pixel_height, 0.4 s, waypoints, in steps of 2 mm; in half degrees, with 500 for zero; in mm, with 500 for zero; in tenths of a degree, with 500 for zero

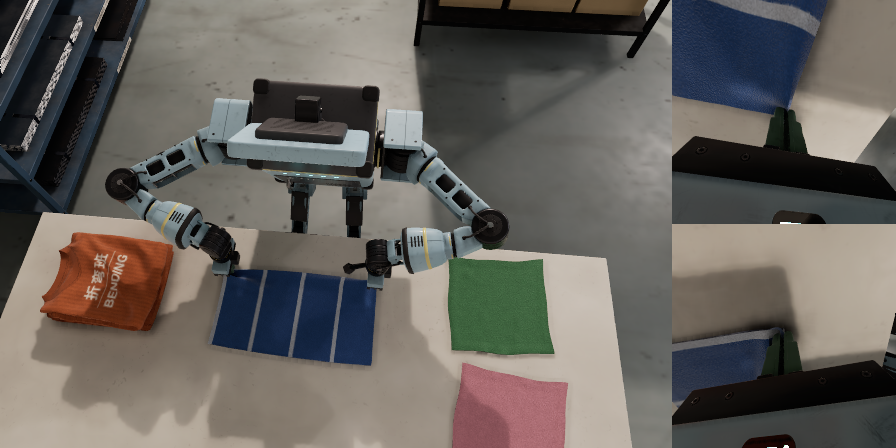R -380 1573 650, 0 100 2, 9 -2 100, 3. L 79 1573 601, -1 100 0, 11 0 99, 4. Base. Camera 2418, -2 89 46, 100 3 0

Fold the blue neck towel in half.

R230267422501501500497 L374281422501500500496 B500500500
